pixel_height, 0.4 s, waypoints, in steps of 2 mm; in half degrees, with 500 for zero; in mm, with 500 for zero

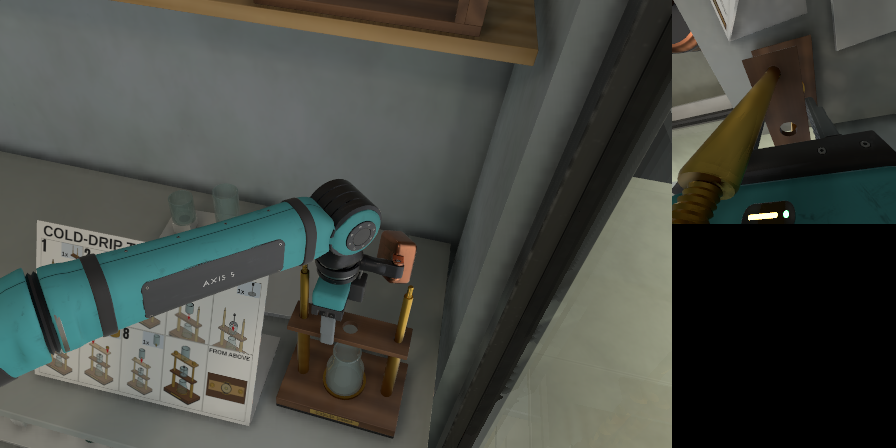R 31 709 511, -1 100 -5, 26 5 96, 57. Camera 1691, 4 69 72, 100 -5 0

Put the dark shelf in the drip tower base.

R331325484500500500491
